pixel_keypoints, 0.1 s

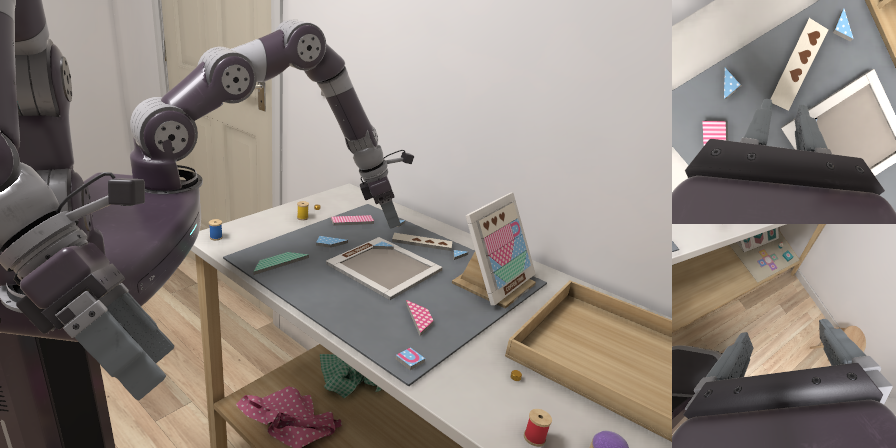R -171 127 489, 62 77 16, 23 1 -97, 94. L 142 -14 1337, 37 83 42, 5 43 -90, 35. Base. Camera 1432, 5 -90 -44

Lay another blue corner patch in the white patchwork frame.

L541424529562487529558475528 B500500500
